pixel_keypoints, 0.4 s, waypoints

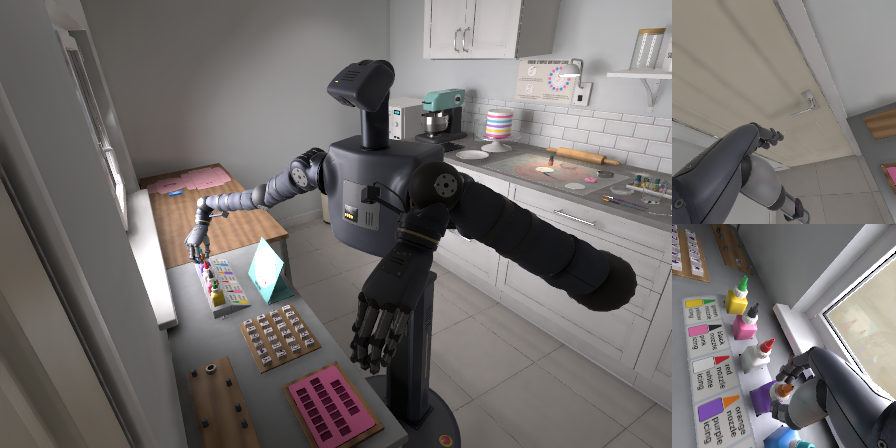R -542 141 1537, 7 90 43, -36 43 -83, 27, tips 16 26 124, 24 67 125, 7 68 125, -10 40 66, -21 39 60. L 71 159 548, 7 90 44, 67 -37 64, 96, tips 15 12 123, 21 -106 124, 4 -106 125, -13 -107 122, -28 -104 102. Base. Camera 860, -7 -90 -44

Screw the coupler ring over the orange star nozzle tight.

R361511500370547495365552506t502524492i499488496m499489496r500500497l501501497 L546556500 B500500500
